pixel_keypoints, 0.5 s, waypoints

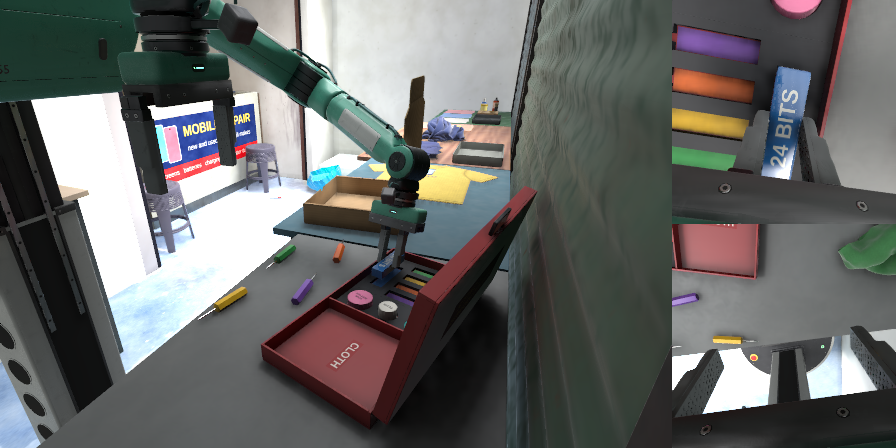R -162 -65 431, 1 92 40, -36 38 -85, 110. L 115 77 810, -16 97 18, -79 -24 57, 26. Base. Camera 448, -1 -92 -40

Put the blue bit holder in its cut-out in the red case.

R342245500394396500316438501 L561487509544562505558570512
